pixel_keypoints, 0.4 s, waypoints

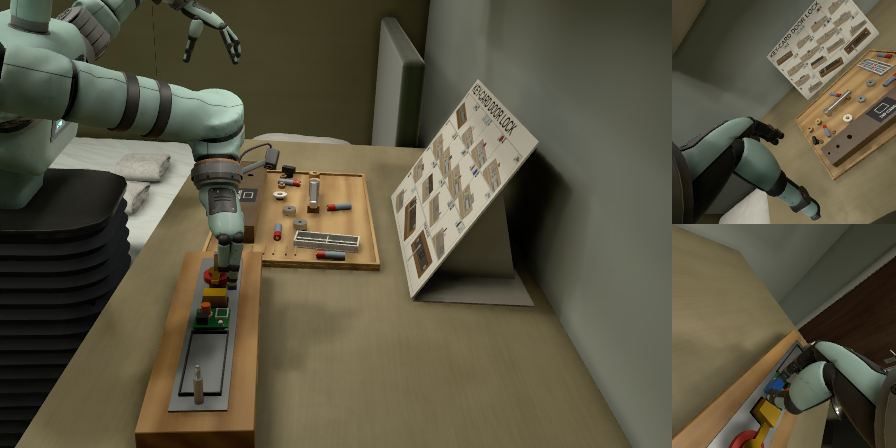R -137 66 820, -5 90 43, 20 43 -88, 5, tips 13 26 104, 13 52 105, 5 37 55. L -259 -343 1304, -5 91 42, -99 0 -12, 81, tips 13 10 103, 18 -89 104, 3 -90 105. Base. Camera 1327, 5 -91 -41

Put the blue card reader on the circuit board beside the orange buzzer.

R383480479386602477384614482t501511497i502489496m500500500 L373162501350251500399253500 B500500500
